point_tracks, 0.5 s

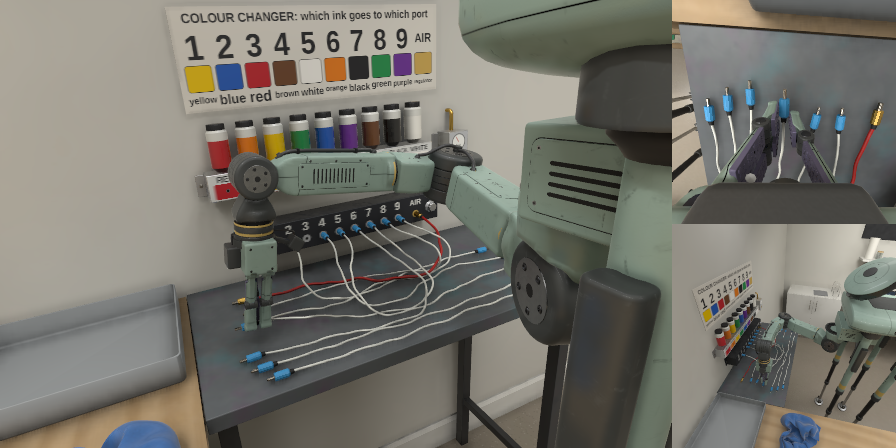R -139 160 686, -3 96 28, -45 -26 85, 12. Base. Camera 416, -8 -94 -33
0: (253.5, 250.1, 0.653)
1: (257.7, 319.4, 0.672)
2: (252.6, 311.0, 0.699)
base: (0.000, 0.000, 0.000)

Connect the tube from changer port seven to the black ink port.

0: (290.9, 195.8, 0.669)
1: (289.7, 263.1, 0.697)
2: (289.6, 258.6, 0.716)
